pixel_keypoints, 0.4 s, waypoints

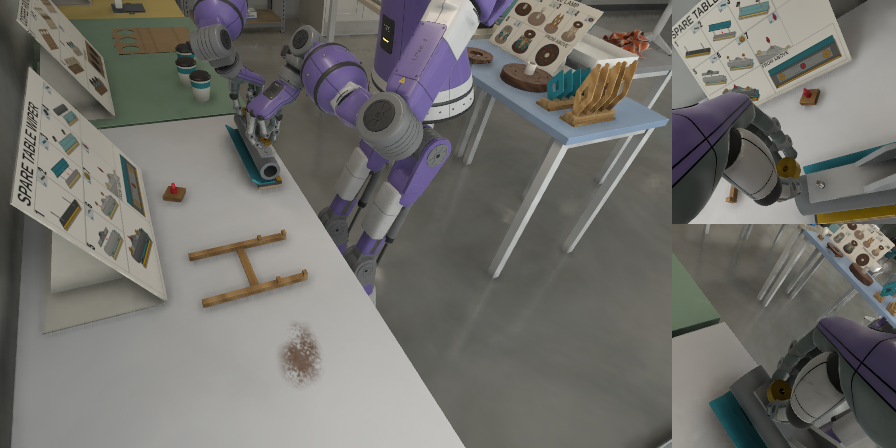R -237 -301 1136, -12 75 66, 64 -45 62, 19, tips 15 28 124, 23 62 125, 6 62 125, -10 43 55. L -163 -192 981, -11 74 66, 76 -37 54, 19, tips 14 -27 125, 24 -60 125, 6 -61 125, -10 -43 56. Base. Camera 1428, 11 -74 -66

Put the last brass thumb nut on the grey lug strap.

R408261500406330504413326496t501514496i499494498m500492497r500500500 L430304509434375504426379513t502487497i499507498m500504499r500500500 B500500500
